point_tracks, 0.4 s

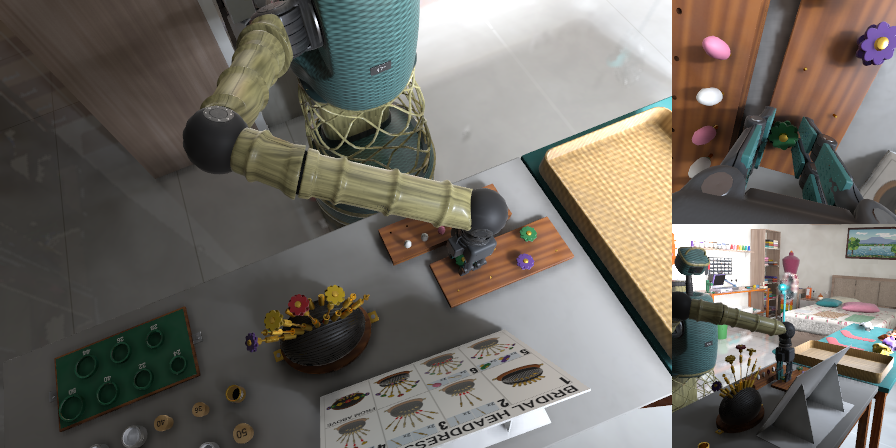R 289 77 994, 13 42 90, 37 82 -44, 33. Base. Camera 1001, -13 -42 -90
0: (472.0, 236.4, 0.886)
1: (458.2, 247.5, 1.005)
2: (470.2, 267.7, 0.982)
base: (0.000, 0.000, 0.000)

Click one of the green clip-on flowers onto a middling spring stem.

0: (472.3, 234.9, 0.880)
1: (462.0, 252.5, 0.992)
2: (466.6, 260.2, 0.984)
